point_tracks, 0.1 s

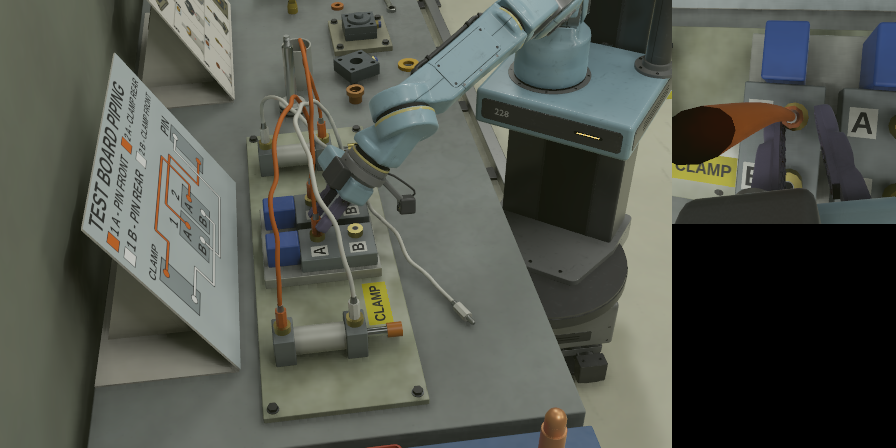R -18 -3 1317, -57 75 32, -36 -58 73, 22. Base. Camera 909, -5 -78 -63
0: (371.4, 156.1, 1.279)
1: (327.6, 229.3, 1.302)
2: (317.5, 212.5, 1.332)
base: (0.000, 0.000, 0.000)

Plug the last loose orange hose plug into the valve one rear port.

0: (385.4, 147.8, 1.271)
1: (341.2, 221.6, 1.294)
2: (330.7, 205.0, 1.325)
